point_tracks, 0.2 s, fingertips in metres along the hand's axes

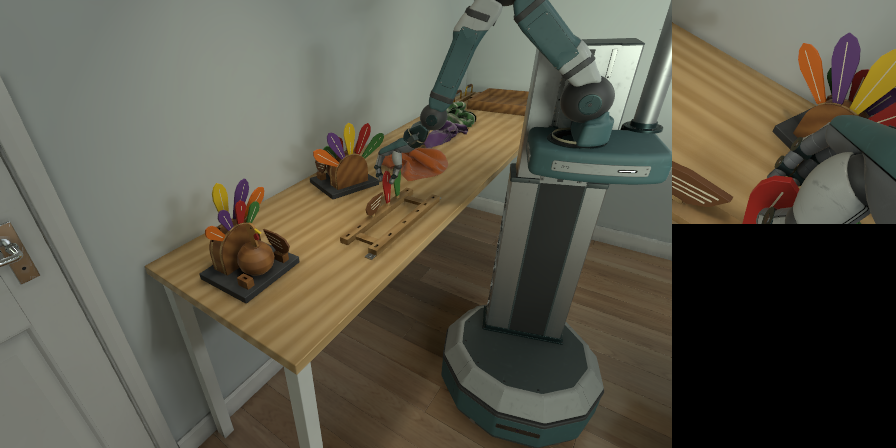R 161 -144 1269, -11 94 33, -77 -29 57, 20, tips 15 29 124, 24 64 125, 6 64 125. Base. Camera 653, -7 -85 -52
0: (391.6, 139.7, 1.229)
1: (391.0, 179.2, 1.257)
2: (380.5, 176.3, 1.280)
3 thumb: (0.015, 0.029, 0.124)
4 index: (0.024, 0.064, 0.125)
5 middle: (0.006, 0.064, 0.125)
base: (0.000, 0.000, 0.000)

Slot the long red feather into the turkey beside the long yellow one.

0: (391.9, 147.7, 1.243)
1: (391.2, 186.5, 1.272)
2: (381.0, 183.6, 1.294)
3 thumb: (0.015, 0.030, 0.124)
